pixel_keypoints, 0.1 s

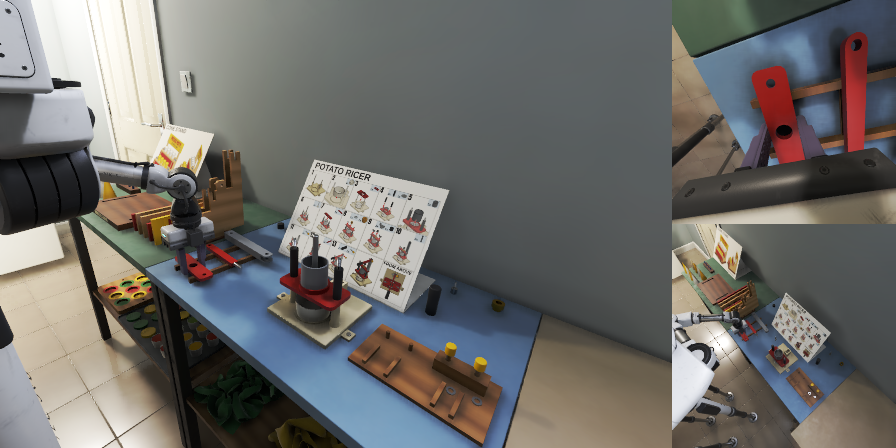R -372 111 818, -6 92 39, 67 -25 70, 35. Base. Camera 456, 6 -92 -38

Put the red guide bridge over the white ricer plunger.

R352495497349562501366554493
